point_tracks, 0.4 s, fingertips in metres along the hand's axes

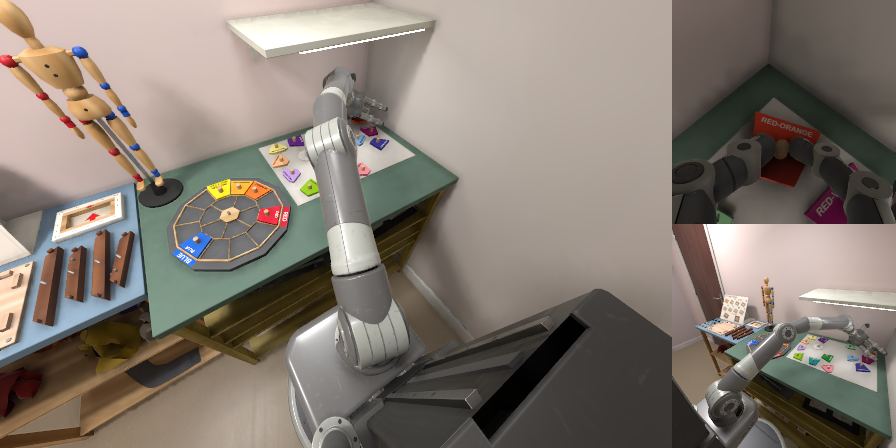R 100 -499 1019, 34 -10 94, 92 24 -31, 11, tips 0 -19 176, 30 117 164, 0 14 178, -30 114 166. Base. Camera 556, 0 -61 -79
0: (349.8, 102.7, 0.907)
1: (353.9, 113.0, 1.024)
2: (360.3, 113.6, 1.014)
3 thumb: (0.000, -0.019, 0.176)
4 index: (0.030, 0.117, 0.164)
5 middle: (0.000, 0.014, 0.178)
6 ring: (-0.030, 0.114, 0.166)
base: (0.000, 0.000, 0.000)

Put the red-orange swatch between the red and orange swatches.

0: (341.2, 102.8, 0.859)
1: (348.4, 113.7, 0.974)
2: (352.7, 114.2, 0.967)
3 thumb: (0.000, -0.017, 0.175)
5 middle: (0.000, 0.009, 0.176)
